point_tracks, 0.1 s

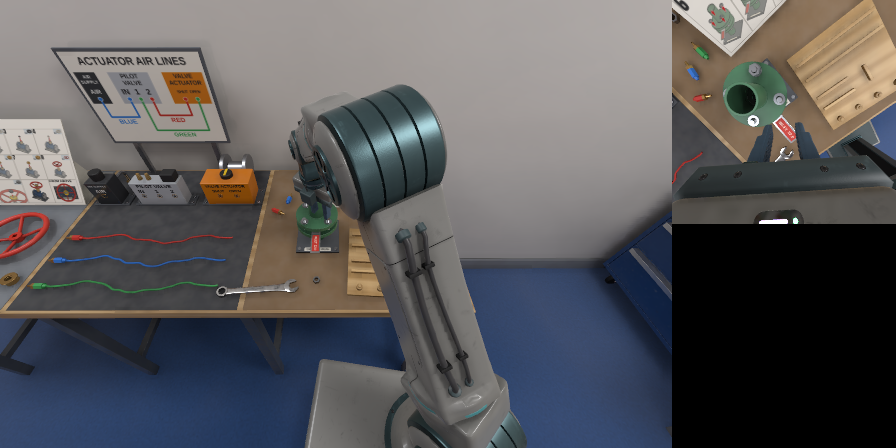R -41 -34 755, 6 58 81, 83 43 -37, 31. Base. Camera 741, 0 -66 -75
0: (314.4, 179.1, 0.658)
1: (312.4, 206.5, 0.765)
2: (327.6, 214.3, 0.746)
base: (0.000, 0.000, 0.000)

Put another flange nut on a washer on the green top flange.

0: (310.0, 201.9, 0.644)
1: (308.9, 225.5, 0.753)
2: (325.1, 232.8, 0.736)
